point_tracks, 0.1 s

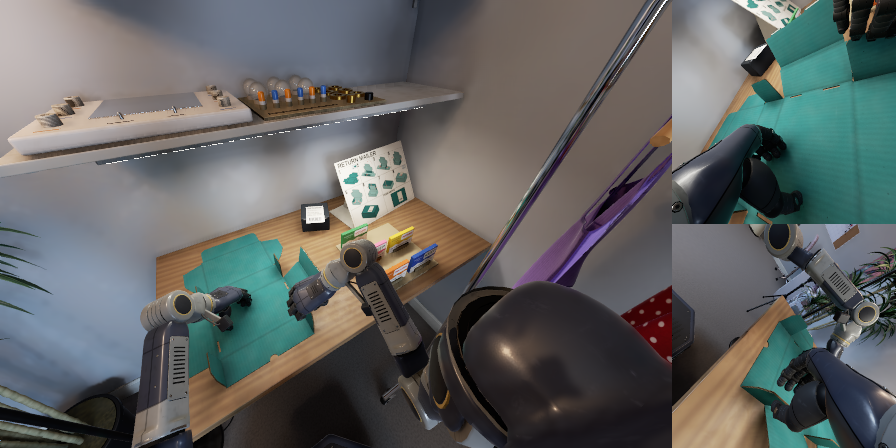R -73 233 607, -16 57 81, -86 32 -40, 21, tips 15 30 124, 21 65 125, 4 66 125, -12 67 122, -28 70 110. L -292 272 668, -1 77 64, -32 60 -73, 61, tips 15 -11 124, 21 -90 125, 4 -83 125, -12 -86 122, -28 -88 109. Base. Camera 652, 0 -77 -64
0: (311.6, 295.7, 0.510)
1: (314.9, 305.6, 0.615)
2: (301.1, 312.8, 0.599)
3: (0.015, 0.030, 0.124)
4: (0.021, 0.065, 0.125)
5: (0.004, 0.066, 0.125)
6: (-0.012, 0.067, 0.122)
7: (-0.028, 0.070, 0.110)
10: (224.8, 290.9, 0.591)
11: (228.0, 326.8, 0.639)
12: (245.4, 302.3, 0.698)
13: (0.015, -0.011, 0.124)
14: (0.021, -0.090, 0.125)
15: (0.004, -0.083, 0.125)
16: (-0.012, -0.086, 0.122)
17: (-0.028, -0.088, 0.109)
base: (0.000, 0.000, 0.000)

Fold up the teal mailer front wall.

0: (311.7, 300.5, 0.530)
1: (315.5, 308.9, 0.636)
2: (300.6, 316.9, 0.617)
3: (0.015, 0.026, 0.124)
4: (0.021, 0.068, 0.125)
5: (0.004, 0.067, 0.125)
6: (-0.013, 0.068, 0.122)
10: (226.5, 295.8, 0.601)
11: (228.9, 331.9, 0.645)
12: (246.6, 307.1, 0.706)
13: (0.015, -0.009, 0.125)
14: (0.021, -0.087, 0.126)
15: (0.004, -0.085, 0.125)
